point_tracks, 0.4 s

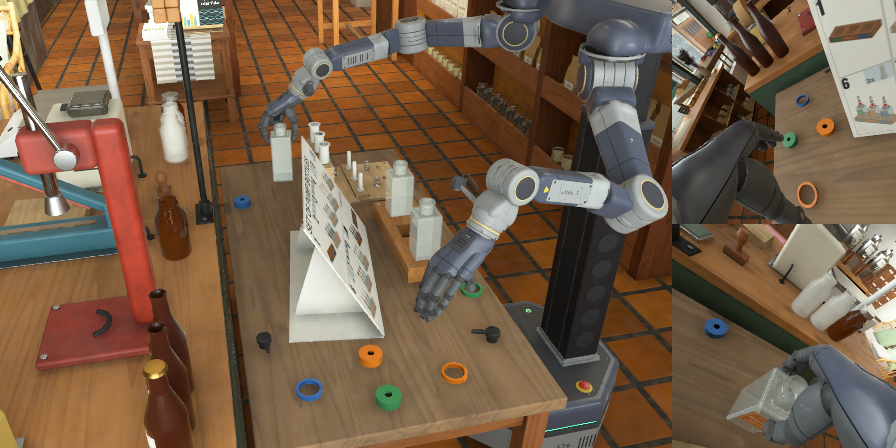R -160 -249 1835, 1 85 52, -100 4 -4, 57, tips 15 10 125, 24 81 125, 6 82 126, -10 40 66, -21 39 60. L 199 132 1151, 2 86 52, 85 -29 44, 96, tips 15 12 123, 21 -106 124, 4 -106 125, -13 -107 122, -28 -104 102. Base. Camera 861, -2 -85 -52
0: (276.9, 96.3, 1.772)
1: (292.8, 135.8, 1.837)
2: (266.0, 136.6, 1.834)
3: (0.015, 0.010, 0.125)
4: (0.024, 0.081, 0.125)
5: (0.006, 0.082, 0.126)
6: (-0.010, 0.040, 0.066)
7: (-0.021, 0.039, 0.060)
10: (450.1, 240.0, 1.089)
11: (469.8, 285.4, 1.176)
12: (419.8, 307.2, 1.125)
13: (0.015, 0.012, 0.123)
14: (0.021, -0.106, 0.124)
15: (0.004, -0.106, 0.125)
16: (-0.013, -0.107, 0.122)
17: (-0.028, -0.104, 0.102)
base: (0.000, 0.000, 0.000)

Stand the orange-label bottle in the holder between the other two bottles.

0: (277.0, 96.1, 1.773)
1: (290.0, 135.6, 1.837)
2: (269.1, 136.3, 1.835)
3: (0.016, 0.019, 0.125)
4: (0.023, 0.076, 0.125)
5: (0.006, 0.077, 0.125)
6: (-0.010, 0.040, 0.063)
7: (-0.020, 0.040, 0.058)
